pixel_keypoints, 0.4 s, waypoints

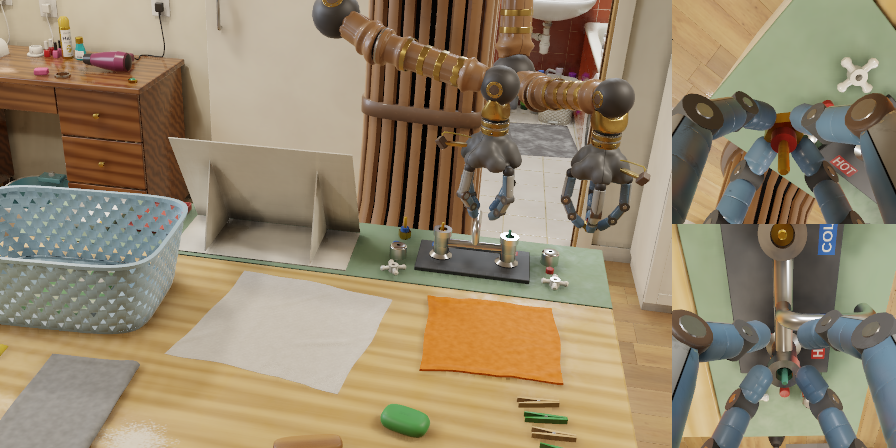R 331 -36 1800, -3 89 45, 85 -22 49, 37, tips 0 -28 179, 28 0 179, 0 28 179, -28 0 179. L 562 -5 1776, -2 90 44, -24 43 -87, 22, tips 0 20 178, 22 0 178, 0 -21 179, -22 0 179. Base. Camera 899, 2 -90 -44

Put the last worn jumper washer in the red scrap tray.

R680413498663492496684484499t500500500i501500500m500501500r500500500 L761419500752498504752491496t500484491i476501486m494525485r525497485 B500500500
